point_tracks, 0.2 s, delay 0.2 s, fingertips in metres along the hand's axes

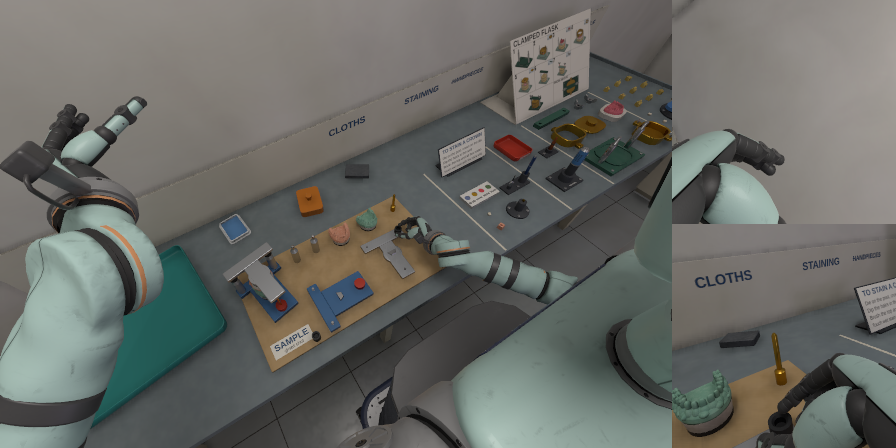R 187 20 930, -69 18 70, 34 -78 53, 11, tips 13 27 104, 11 64 106, 6 37 62. L -254 -123 343, 16 -89 42, 94 1 -33, 81, tips 13 10 103, 18 -89 104, 3 -89 105. Base. Camera 827, -8 -59 -80
0: (435.7, 222.5, 0.846)
1: (397.2, 233.9, 0.921)
2: (399.6, 225.6, 0.938)
3 thumb: (0.013, 0.027, 0.104)
4 index: (0.011, 0.064, 0.106)
5 middle: (0.006, 0.037, 0.062)
10: (41.3, 205.7, 0.292)
11: (136.0, 104.5, 0.326)
12: (71.5, 114.9, 0.360)
13 thumb: (0.013, 0.010, 0.103)
14 index: (0.018, -0.089, 0.104)
15 middle: (0.003, -0.089, 0.105)
base: (0.000, 0.000, 0.000)

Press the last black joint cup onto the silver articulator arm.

0: (417.9, 199.4, 0.838)
1: (386.3, 220.1, 0.919)
2: (387.1, 213.2, 0.933)
3 thumb: (0.012, 0.027, 0.104)
4 index: (0.013, 0.052, 0.106)
10: (40.6, 207.0, 0.292)
11: (135.2, 105.5, 0.326)
12: (70.8, 115.8, 0.359)
